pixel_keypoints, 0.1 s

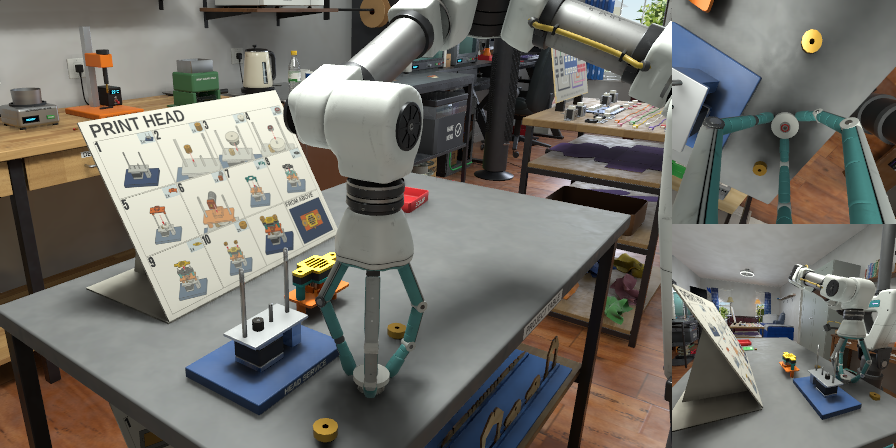R 39 172 681, -1 94 34, 83 20 -52, 39, tips 0 -25 199, 23 13 200, -22 14 200. Base. Camera 415, 0 -94 -34

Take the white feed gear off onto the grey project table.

R535574496509702498557729495t500498500i502501499m498501499 B500500500
